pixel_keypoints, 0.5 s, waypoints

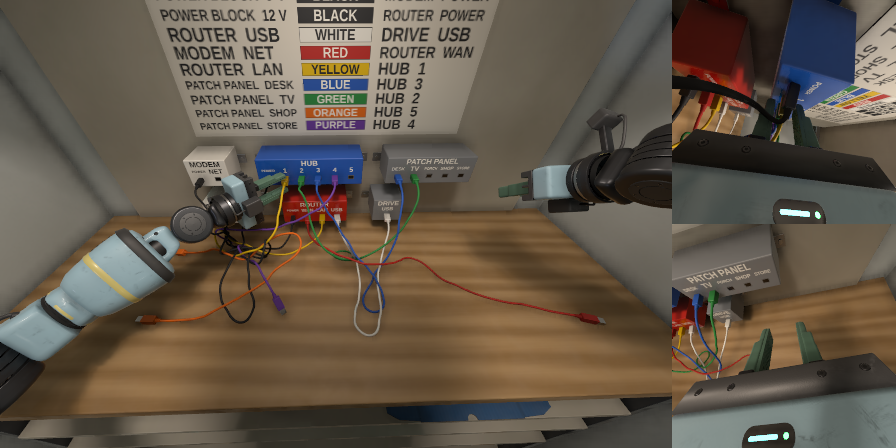R 350 -64 467, -8 -1 100, 100 -5 8, 34. L -132 -96 573, 70 -48 53, -4 -77 -64, 25. Base. Head 0 40. Camera 475, 0 -76 -64

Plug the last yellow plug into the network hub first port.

R746434500 L382476457430430461434459471 B500500500
